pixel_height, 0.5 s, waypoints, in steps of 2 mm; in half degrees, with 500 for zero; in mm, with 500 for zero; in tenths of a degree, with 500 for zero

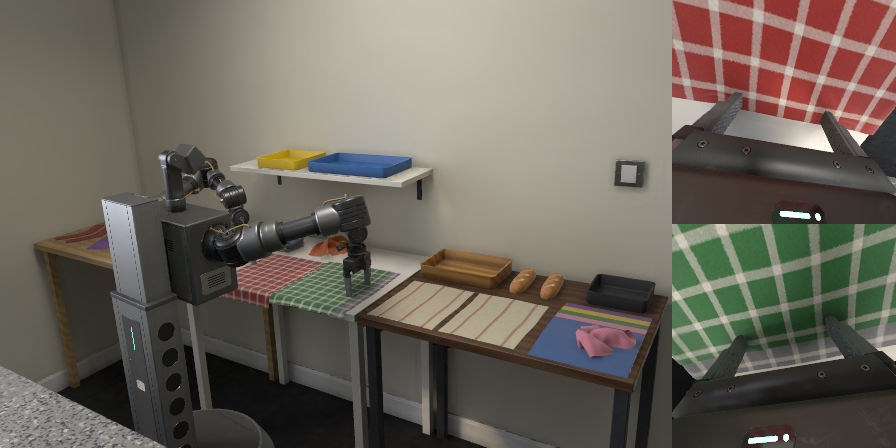R 33 831 1986, 0 100 0, 57 0 82, 110. L -414 832 2263, 0 100 0, -57 0 -82, 110. Base. Camera 1645, -2 29 96, 100 6 0

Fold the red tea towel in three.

R358286407500500500500 L241265407500500500500 B500500500
